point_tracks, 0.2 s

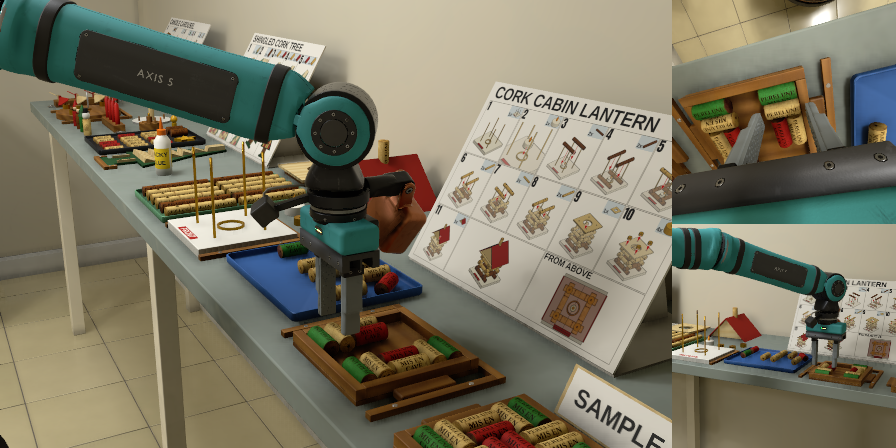R 3 105 921, 0 95 31, -45 -28 85, 50. Camera 431, 0 -95 -31
0: (337.1, 214.8, 0.884)
1: (351.4, 324.1, 0.891)
2: (324.2, 301.8, 0.951)

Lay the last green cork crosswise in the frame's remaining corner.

0: (328.3, 186.3, 0.921)
1: (335.5, 292.5, 0.925)
2: (322.3, 271.2, 0.990)
